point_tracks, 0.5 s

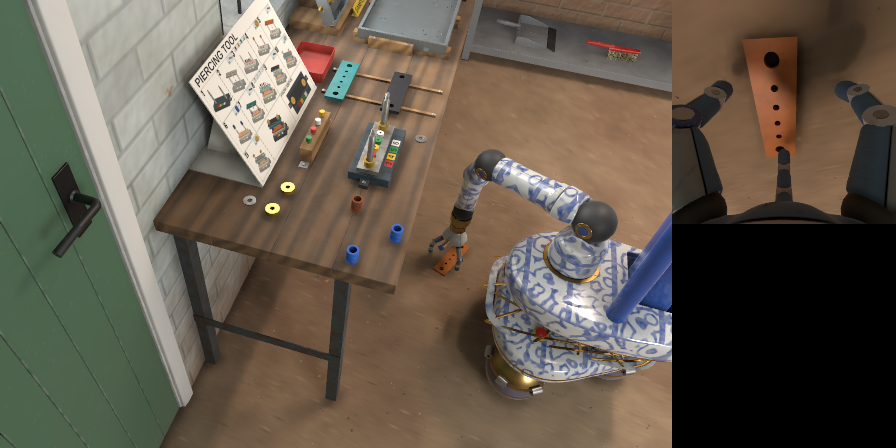R 434 114 2197, -5 65 76, -30 -73 61, 123, tips 0 -70 146, 60 35 146, -60 35 147. Base. Camera 1745, 5 -66 -75
0: (454.7, 232.6, 2.107)
1: (456.1, 267.1, 2.154)
2: (440.5, 238.6, 2.241)
3: (0.000, -0.070, 0.146)
4: (0.060, 0.035, 0.146)
5: (-0.060, 0.035, 0.147)
base: (0.000, 0.000, 0.000)

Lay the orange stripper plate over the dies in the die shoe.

0: (454.6, 233.7, 2.103)
1: (451.6, 268.9, 2.147)
2: (444.6, 239.1, 2.240)
4: (0.061, 0.035, 0.146)
5: (-0.061, 0.035, 0.146)
